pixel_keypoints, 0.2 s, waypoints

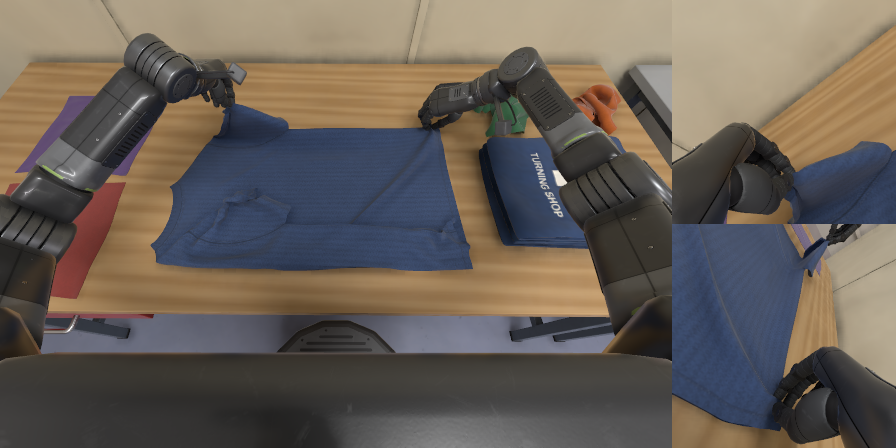R 250 -254 738, -1 17 99, -99 -14 1, 0, tips 16 43 122, 20 59 125, 4 57 124, -12 54 122, -27 56 110. L -242 -270 641, 0 30 95, 0 95 -30, 0, tips 16 -50 120, 21 -57 126, 4 -49 123, -12 -48 122, -28 -51 109. Base. Head 0 60. Camera 1374, 0 -47 -89

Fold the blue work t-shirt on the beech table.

R616308488600352490592350490t502512495i500489496m500496498r500502500l500500500 L368253494391325496392314496t504472482i499526488m501505497r500499500l500499500 B500500500 E500498
